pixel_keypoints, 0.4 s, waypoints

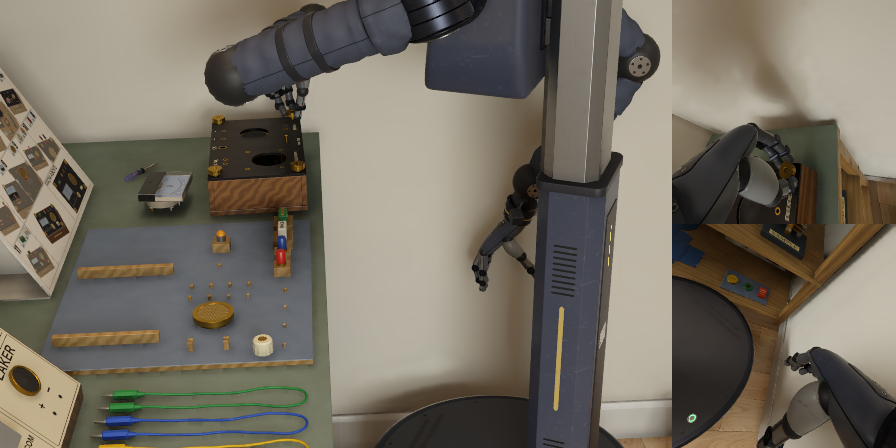R 357 115 2306, 35 89 31, -88 19 44, 96, tips 15 -12 123, 21 106 124, 4 106 125, -13 107 122, -28 104 102. L -83 -219 2160, 3 90 44, 60 33 -73, 17, tips 15 -31 124, 24 -62 125, 5 -63 125, -10 -43 56, -22 -42 51. Base. Camera 1658, -4 -90 -44

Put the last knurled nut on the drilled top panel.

R653505500t500500500i500500500r500500500 L453240500464334498450325502t500506500i500493500m500493500r500501502l500501502 B500500500
